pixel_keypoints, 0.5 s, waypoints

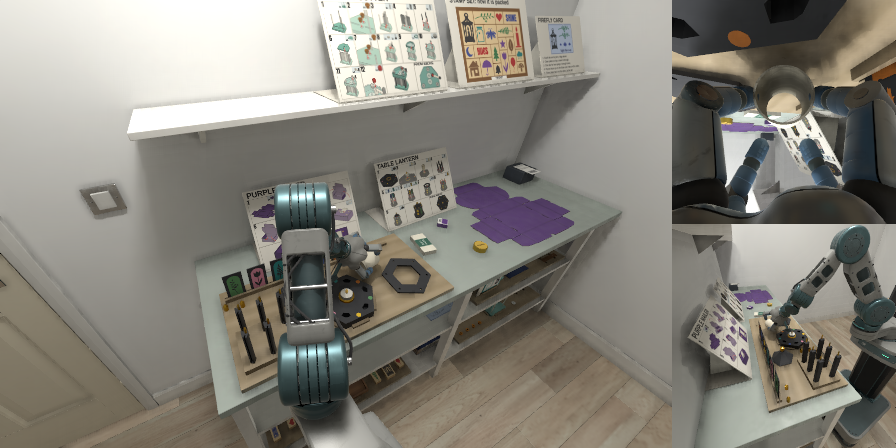R 103 111 970, 52 21 83, -19 -91 36, 70, tips 0 -49 158, 49 0 158, 0 40 156, -39 0 156. Base. Camera 751, 0 -81 -58

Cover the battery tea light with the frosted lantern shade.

R513524441527553458528518446t500504500i494500499m500504500r496500500 B500500500
